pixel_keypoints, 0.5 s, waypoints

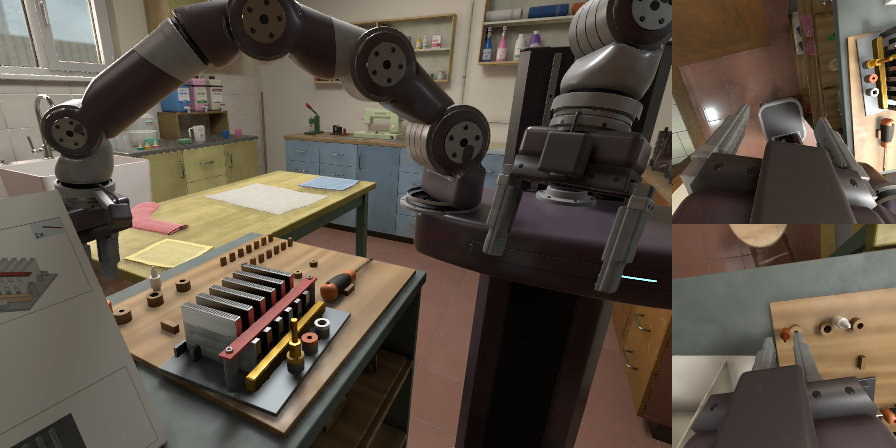R -364 79 568, -14 91 39, 43 -30 85, 28. L 205 35 364, -23 96 13, -64 -25 73, 94. Base. Camera 365, 1 -94 -33

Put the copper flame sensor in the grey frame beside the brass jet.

R262517535255632530284609529 L746369500 B500500500
